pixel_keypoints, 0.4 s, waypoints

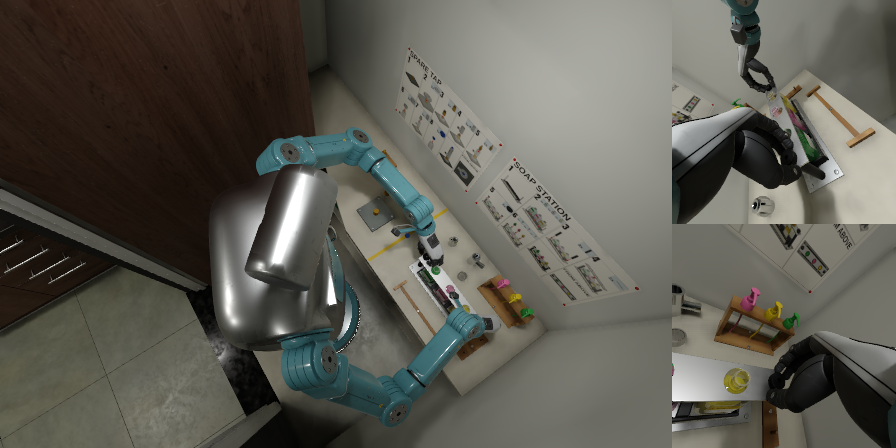R 454 320 1132, 5 35 94, 100 -2 -5, 26, tips 16 26 124, 24 67 125, 7 66 125. L 309 111 1212, 3 36 93, -64 -71 30, 26, tips 16 -27 124, 24 -67 125, 6 -67 125. Base. Camera 2169, -2 -34 -94

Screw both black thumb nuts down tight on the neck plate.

R653644499634657494645638506t500501500i500501500m500501501 L597532499581545496597548503t500500500i500500500m500500500 B500500500
